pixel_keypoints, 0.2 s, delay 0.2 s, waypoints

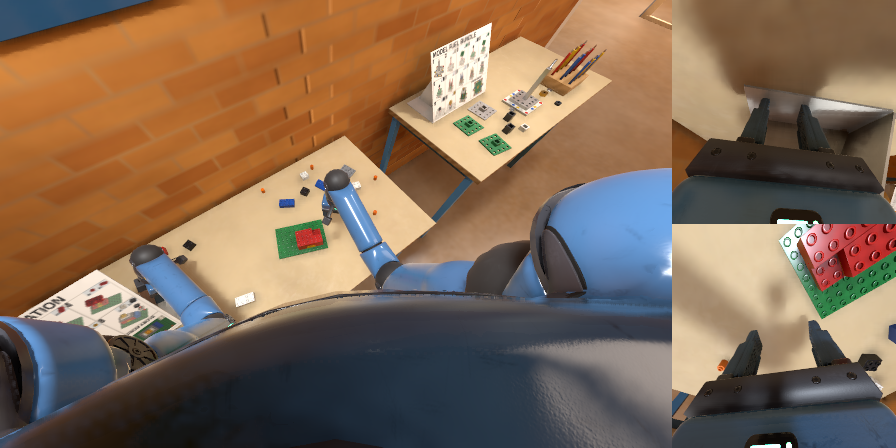R 1 -27 863, 0 43 90, -98 -16 7, 67. L -623 243 784, -38 66 65, 63 70 -34, 40. Base. Camera 1571, 0 -44 -90

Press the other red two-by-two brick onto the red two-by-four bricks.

R500464499510491499488486499 L317579502325615502318595502 B500500500
